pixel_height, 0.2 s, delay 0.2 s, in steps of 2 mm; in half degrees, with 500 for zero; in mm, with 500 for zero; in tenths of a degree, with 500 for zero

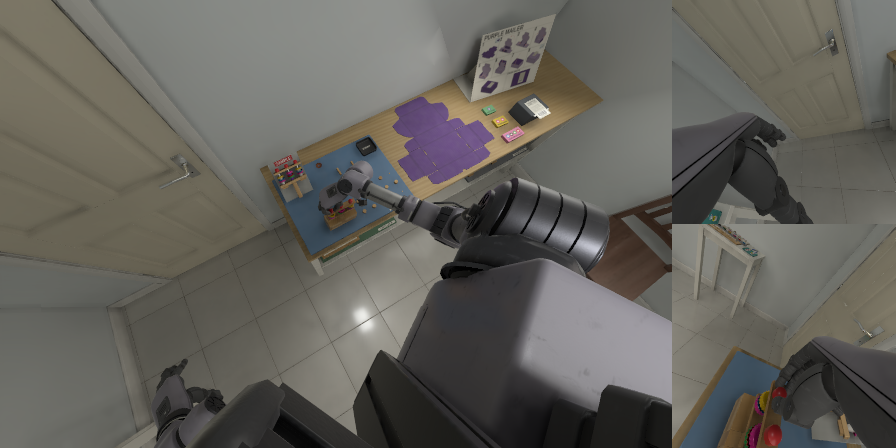R -17 877 349, 2 100 0, -96 1 -29, 10, tips 15 35 123, 22 60 125, 5 59 124, -12 41 58, -27 39 53. L -346 696 -182, 0 100 0, 86 0 -51, 96, tips 15 12 123, 26 -105 124, 5 -106 125, -16 -106 122, -40 -102 103. Base. Camera 1861, 0 95 32, 100 0 0

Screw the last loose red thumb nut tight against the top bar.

R330209492501600501490t502515495i499492497m500493497r500501498l500501498 L197379583500500500500 B500500500
